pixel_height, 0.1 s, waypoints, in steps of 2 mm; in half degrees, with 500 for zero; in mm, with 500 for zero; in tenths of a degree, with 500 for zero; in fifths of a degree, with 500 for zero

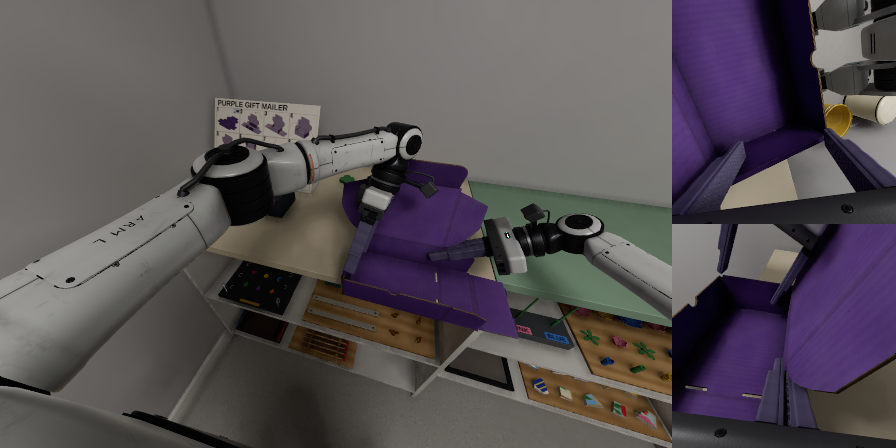R 247 430 367, -82 51 24, 28 0 96, 2. L 50 401 337, -28 91 -31, -34 -39 -86, 105. Base. Head 15 42. Camera 1336, 0 67 74, 100 0 0

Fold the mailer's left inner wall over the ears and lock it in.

R434254452499499500498 L356259458512499495500 B500500500 E500500
